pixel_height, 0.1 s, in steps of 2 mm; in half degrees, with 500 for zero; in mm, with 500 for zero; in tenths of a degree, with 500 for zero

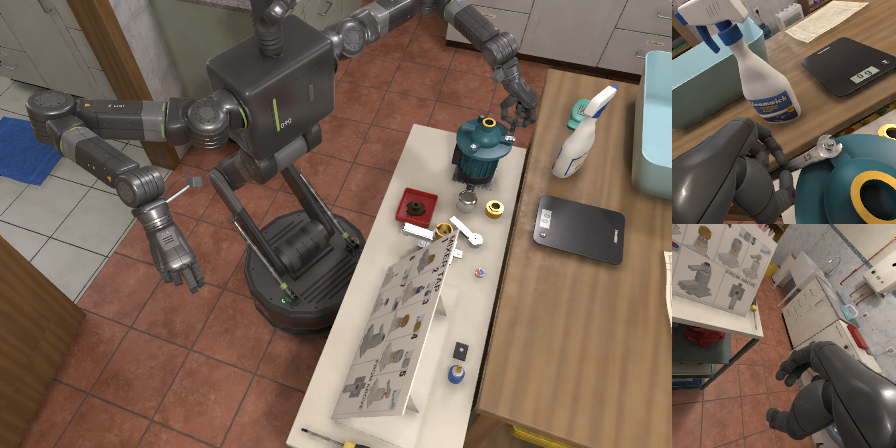R -352 930 513, -1 99 -15, 56 -12 -82, 35, tips 15 22 125, 24 72 126, 6 72 125, -10 40 66, -21 39 60. L 467 1022 1035, -12 98 -19, -92 -4 39, 2, tips 18 -34 107, 18 -57 109, 7 -45 63, -10 -43 56, -22 -42 51. Base. Camera 1976, -3 82 57, 100 4 0

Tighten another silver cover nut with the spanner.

R191276523500500500501t500499500m500499500r500500500l500500500 L515125477499502500498t501491495i501506497m500500500r500500500l500500500 B500500500
